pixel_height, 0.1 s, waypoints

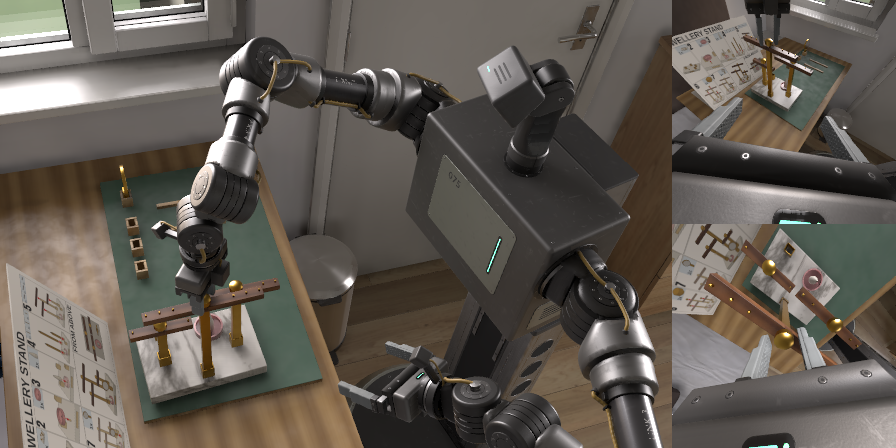R -128 1197 827, 0 100 0, 32 0 95, 38. L 160 1146 670, -69 46 56, 67 13 73, 110. Base. Camera 1503, 7 76 65, 100 -9 0

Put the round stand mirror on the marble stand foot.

R202288335500503500500 L370368357 B500500500
